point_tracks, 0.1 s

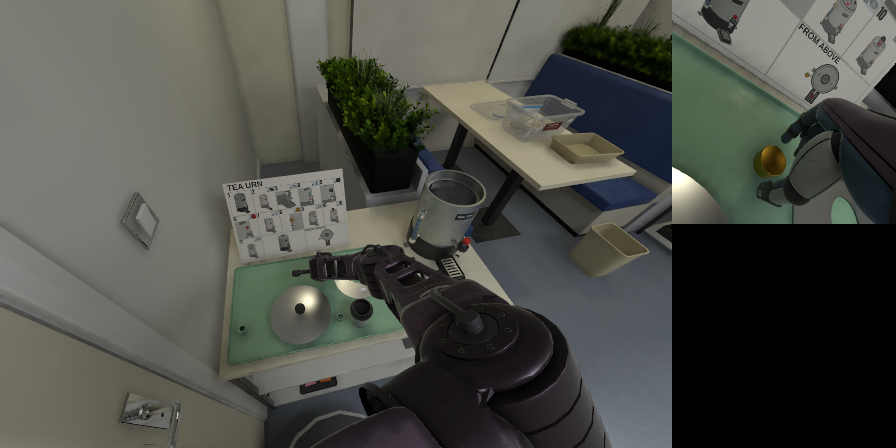R -50 171 904, 0 68 73, 5 -73 68, 31, tips 12 9 104, 13 69 106, 5 36 63, -8 34 55, -18 32 50. Base. Head -37 48. Camera 811, 0 -67 -74
0: (319.6, 250.7, 0.816)
1: (320.4, 277.0, 0.886)
2: (321.6, 264.7, 0.921)
3: (0.012, 0.009, 0.104)
4: (0.013, 0.069, 0.106)
5: (0.005, 0.036, 0.063)
6: (-0.008, 0.034, 0.055)
7: (-0.018, 0.032, 0.050)
base: (0.000, 0.000, 0.000)
head: (-0.649, 0.831)

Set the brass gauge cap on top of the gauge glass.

0: (319.6, 252.6, 0.822)
1: (320.4, 278.4, 0.894)
2: (321.6, 266.1, 0.928)
4: (0.013, 0.069, 0.105)
6: (-0.008, 0.033, 0.054)
head: (-0.647, 0.831)
